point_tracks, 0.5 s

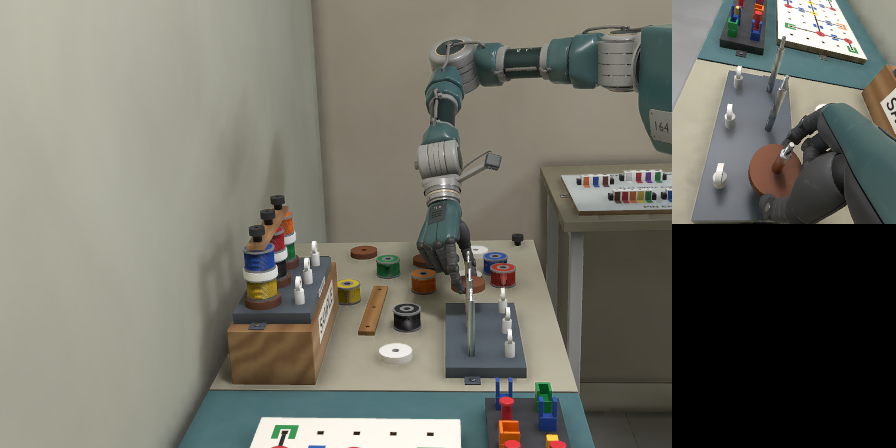R 222 94 1480, 36 93 12, -45 29 -85, 33, tips 15 14 124, 15 79 125, 6 45 62, -10 42 56, -22 42 51. Base. Camera 620, -6 -95 -30
0: (440.6, 213.1, 1.465)
1: (469.6, 272.9, 1.502)
2: (459.6, 283.5, 1.457)
3: (0.015, 0.014, 0.124)
4: (0.015, 0.079, 0.125)
5: (0.006, 0.045, 0.062)
6: (-0.010, 0.042, 0.056)
7: (-0.022, 0.042, 0.051)
base: (0.000, 0.000, 0.000)

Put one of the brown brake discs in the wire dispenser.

0: (441.0, 239.2, 1.479)
1: (468.2, 299.5, 1.510)
2: (461.2, 307.5, 1.478)
3: (0.016, 0.028, 0.122)
4: (0.016, 0.066, 0.124)
6: (-0.010, 0.042, 0.057)
